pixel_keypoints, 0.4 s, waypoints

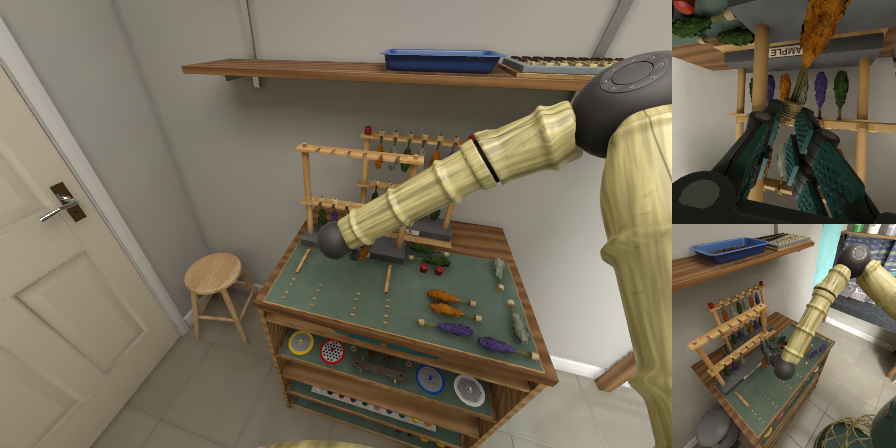R 131 -4 774, 57 -18 81, -72 -57 38, 16. Camera 648, 0 -80 -60

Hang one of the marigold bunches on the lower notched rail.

R512508521531482517523478510
